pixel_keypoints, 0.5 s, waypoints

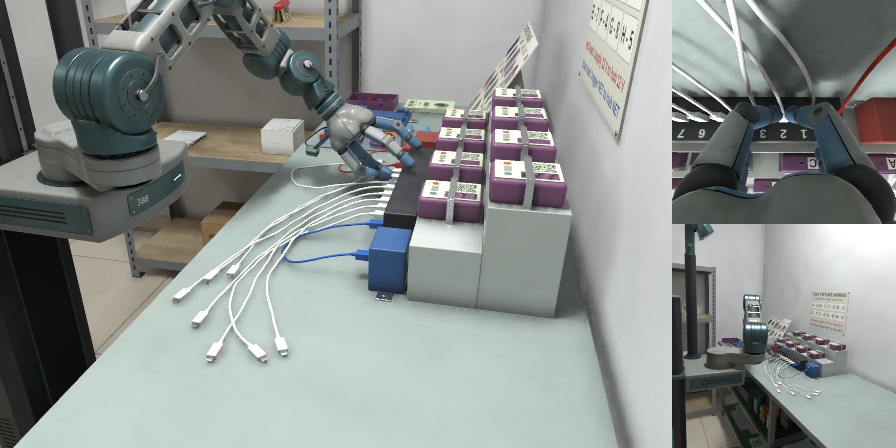R 108 -111 1196, 69 71 15, 66 -69 29, 79, tips 0 -15 159, 15 0 159, 0 83 158, -87 0 158. Base. Camera 1276, -1 -90 -44

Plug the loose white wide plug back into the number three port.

R512355501538442501566396499t500502497i498500497r500500500 B500500500
